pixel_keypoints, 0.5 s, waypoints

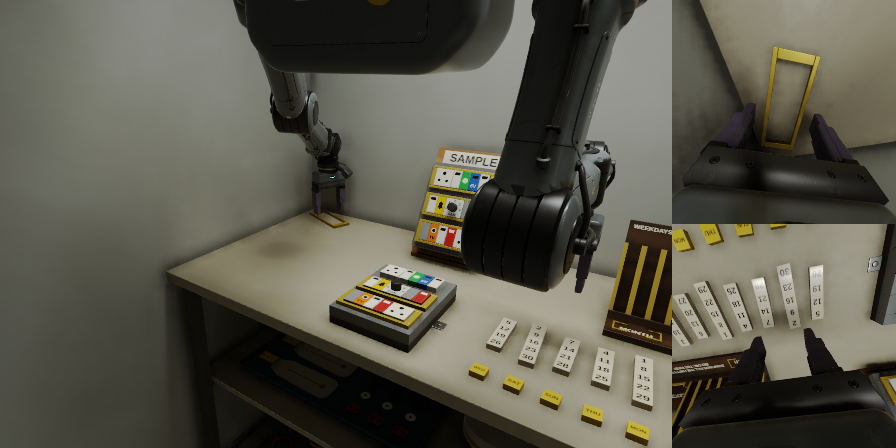R 393 97 781, 1 94 35, -82 -19 55, 55. L -24 -53 1445, 1 93 36, -85 19 -49, 77. Base. Camera 500, -1 -94 -35

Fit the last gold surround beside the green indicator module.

R732484500 L491432506479489505504482505 B500500500
